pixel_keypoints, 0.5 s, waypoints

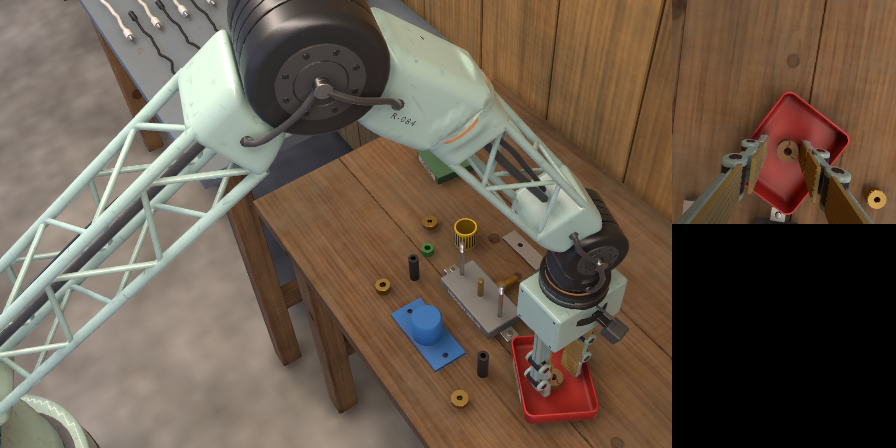R 342 228 1215, 12 64 76, -85 46 -25, 48. Camera 1140, -12 -64 -76

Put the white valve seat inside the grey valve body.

R730587437740640443702676441
